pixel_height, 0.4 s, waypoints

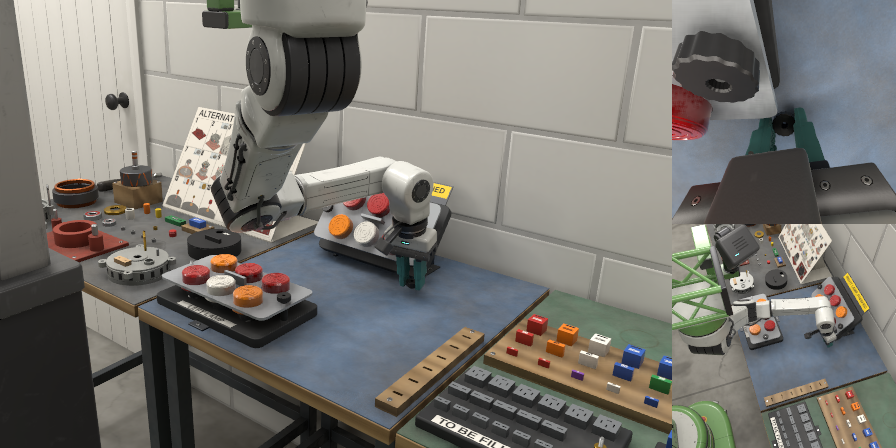R 169 583 1253, 11 98 18, 86 0 -51, 24. Base. Camera 613, 1 35 94, 100 -2 0

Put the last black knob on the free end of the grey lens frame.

R377264066500485501476 B500500500
